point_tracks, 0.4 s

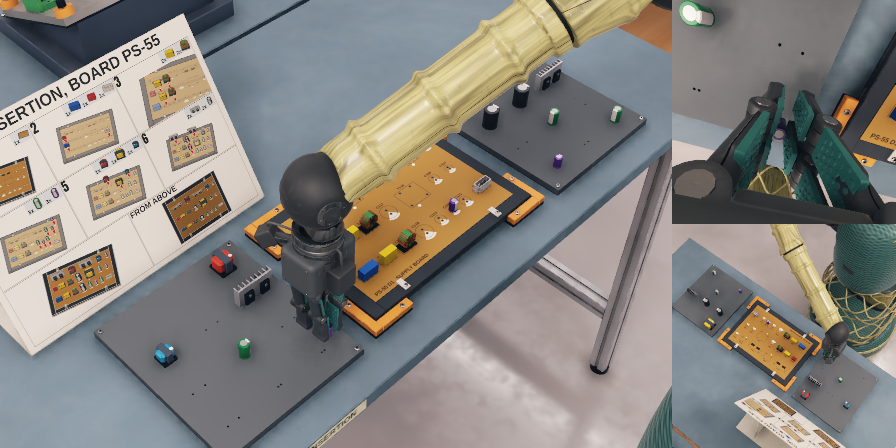R -22 121 1323, 0 69 73, 68 -53 51, 12. Camera 1102, 0 -69 -72
0: (317.3, 254.8, 1.236)
1: (309.8, 323.0, 1.315)
2: (326.5, 309.1, 1.331)

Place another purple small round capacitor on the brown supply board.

0: (352.8, 198.7, 1.269)
1: (348.6, 267.3, 1.350)
2: (354.2, 256.9, 1.362)
